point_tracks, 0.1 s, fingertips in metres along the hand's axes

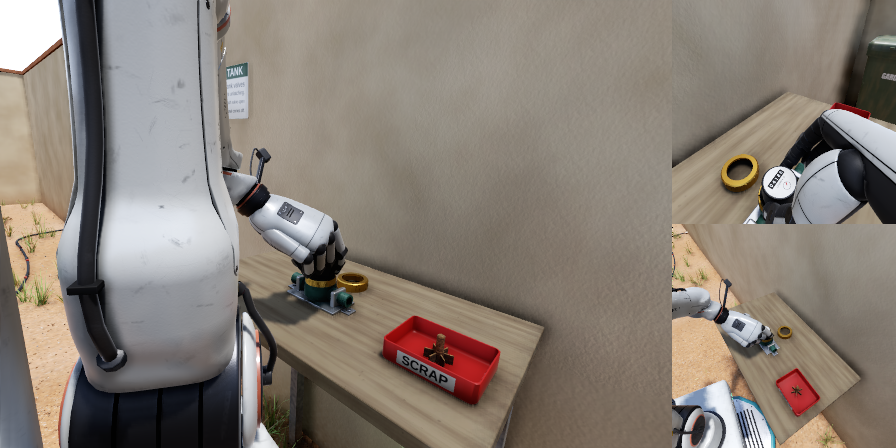R -33 85 676, 16 70 70, 93 14 -35, 28, tips 21 33 176, 21 100 178, 10 64 89, -15 60 80, -31 59 72. Camera 1099, 6 -97 -22
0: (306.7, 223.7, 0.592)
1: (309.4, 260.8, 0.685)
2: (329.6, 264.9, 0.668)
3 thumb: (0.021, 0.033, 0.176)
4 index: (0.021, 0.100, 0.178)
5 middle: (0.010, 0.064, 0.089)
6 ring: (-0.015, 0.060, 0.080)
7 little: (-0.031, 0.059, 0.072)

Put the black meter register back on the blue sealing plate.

0: (307.0, 224.6, 0.590)
1: (312.4, 262.2, 0.680)
2: (326.6, 265.1, 0.669)
3 thumb: (0.022, 0.047, 0.173)
4 index: (0.023, 0.084, 0.175)
5 middle: (0.009, 0.064, 0.089)
6 ring: (-0.015, 0.060, 0.079)
